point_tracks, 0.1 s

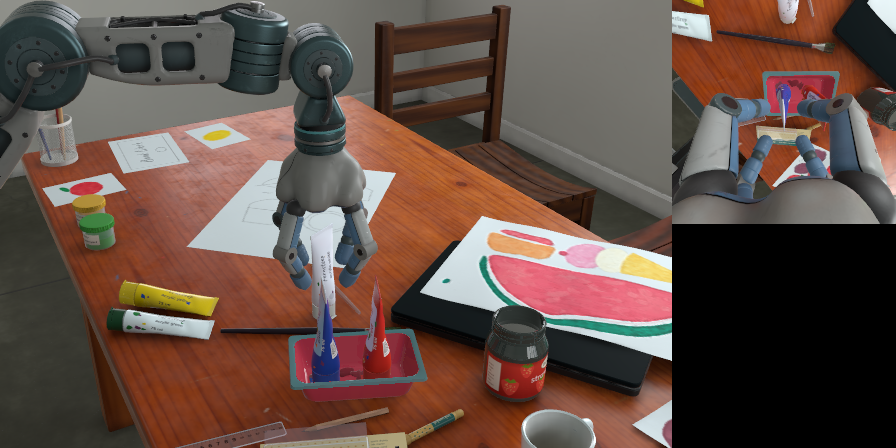R -16 51 983, 2 89 46, 76 29 -58, 56, tips 0 -38 158, 37 0 157, 0 37 157, -37 0 157. Camera 686, -1 -89 -46
0: (320.2, 175.9, 0.928)
1: (300.4, 253.9, 1.005)
2: (345.9, 273.0, 0.961)
3: (0.000, -0.038, 0.158)
4: (0.037, 0.000, 0.157)
5: (0.000, 0.037, 0.157)
6: (-0.037, 0.000, 0.157)

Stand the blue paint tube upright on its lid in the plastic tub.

0: (320.3, 149.9, 0.913)
1: (299.6, 231.1, 0.990)
2: (345.8, 249.6, 0.946)
3: (0.000, -0.037, 0.157)
4: (0.037, 0.000, 0.158)
